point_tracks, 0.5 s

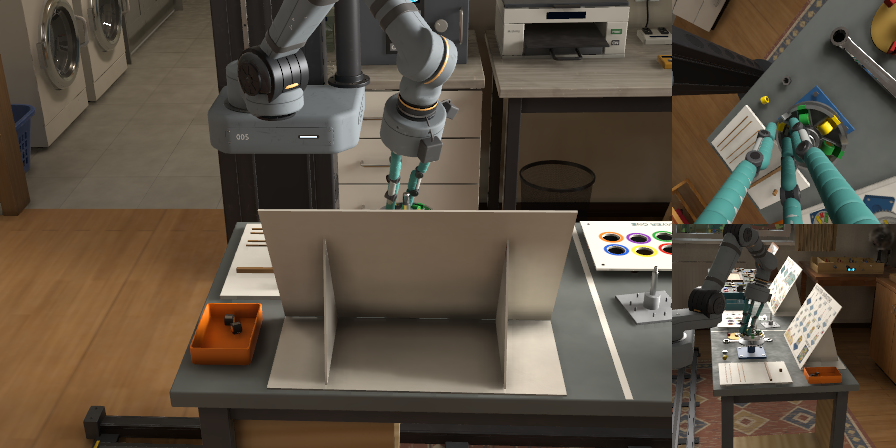R 106 -43 1604, -11 71 70, 99 14 1, 24. Base. Camera 1593, -4 -89 -45
0: (407.0, 145.6, 1.520)
1: (383.4, 196.5, 1.604)
2: (408.4, 200.1, 1.604)
base: (0.000, 0.000, 0.000)

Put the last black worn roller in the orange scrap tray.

0: (406.8, 145.8, 1.520)
1: (386.2, 197.1, 1.604)
2: (405.5, 199.9, 1.604)
